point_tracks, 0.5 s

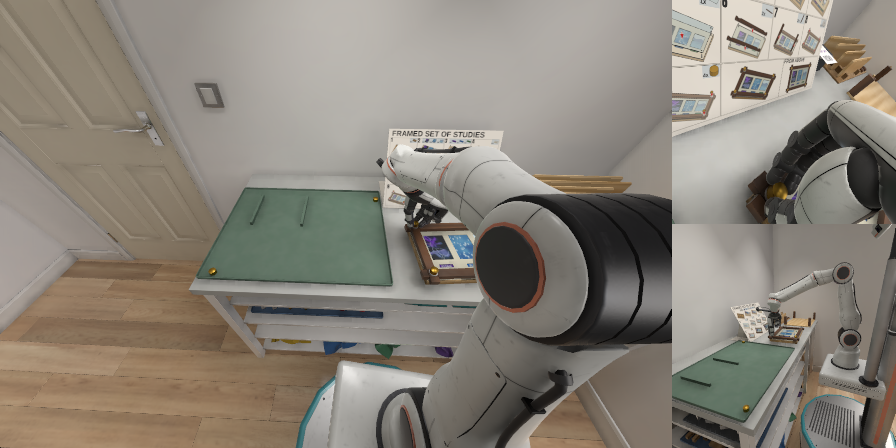R 276 -8 773, -1 70 71, 92 -28 28, 12, tips 21 48 176, 34 81 178, 8 82 178, -14 61 79, -31 59 72. Base. Camera 609, 0 -71 -71
0: (425.0, 192.8, 0.688)
1: (411.1, 221.9, 0.768)
2: (418.7, 219.3, 0.777)
3: (0.021, 0.048, 0.176)
4: (0.034, 0.081, 0.178)
5: (0.008, 0.082, 0.178)
6: (-0.014, 0.061, 0.079)
7: (-0.031, 0.059, 0.072)
base: (0.000, 0.000, 0.000)

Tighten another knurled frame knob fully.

0: (424.4, 192.0, 0.688)
1: (411.7, 219.8, 0.773)
2: (417.6, 220.2, 0.772)
3: (0.022, 0.056, 0.174)
4: (0.033, 0.076, 0.177)
5: (0.008, 0.075, 0.175)
7: (-0.030, 0.059, 0.072)
